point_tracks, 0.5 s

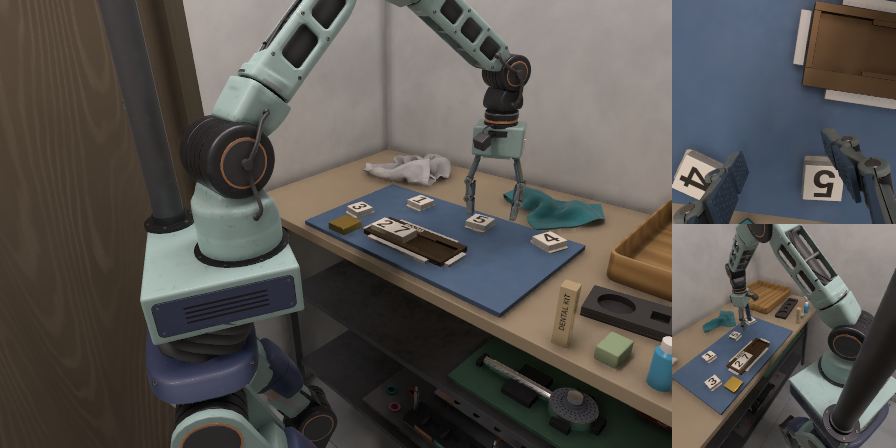R 334 -35 1008, 5 90 44, -90 -14 40, 76. Base. Camera 531, -6 -90 -44
0: (496.6, 152.7, 0.955)
1: (514.8, 209.7, 0.988)
2: (468.4, 203.9, 1.027)
base: (0.000, 0.000, 0.000)

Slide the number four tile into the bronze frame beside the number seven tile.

0: (551.0, 162.8, 0.941)
1: (562.5, 225.3, 0.955)
2: (524.7, 209.4, 1.032)
